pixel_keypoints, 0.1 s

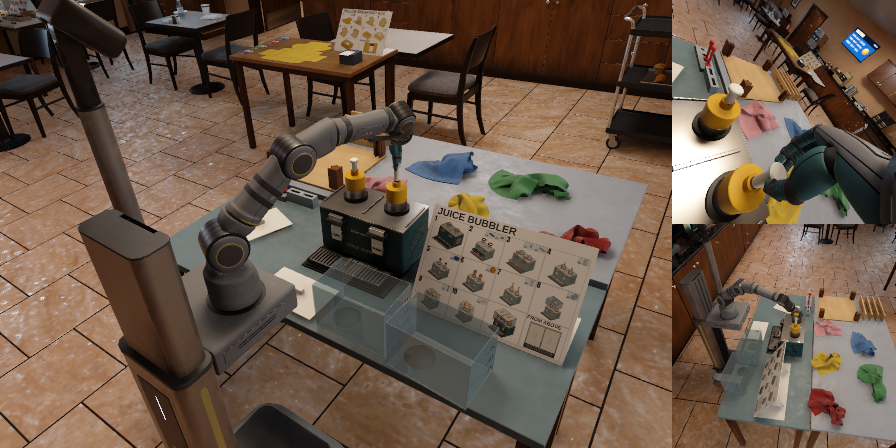R 176 -177 1460, 6 83 55, 13 -56 82, 21, tips 13 22 105, 18 55 105, 4 55 105. Base. Camera 1005, -7 -83 -55

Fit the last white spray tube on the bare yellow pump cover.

R559354502558414506559407497t500506499i500498500m500496498 B500500500
